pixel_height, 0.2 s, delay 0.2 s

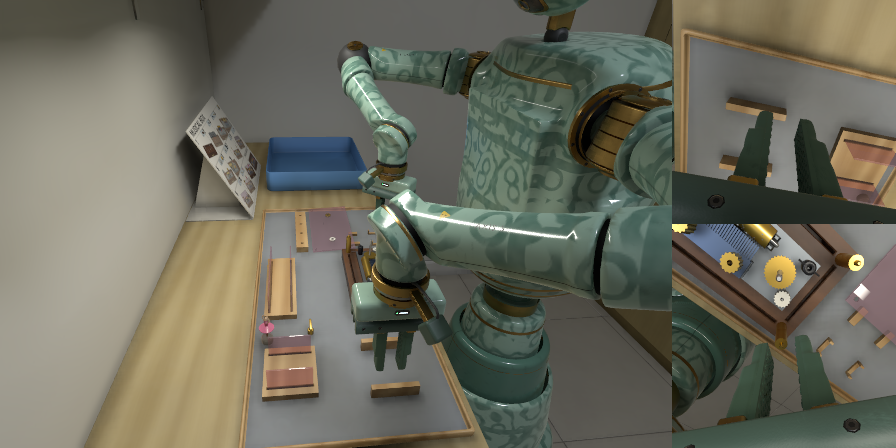R 129 459 820, -1 100 -1, -85 0 53, 20. L 87 435 389, 1 100 0, -99 1 -11, 20. Base. Camera 570, 1 49 87, 100 -3 0

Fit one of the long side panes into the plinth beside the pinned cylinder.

R352226127501473499500 L389358135 B500500500
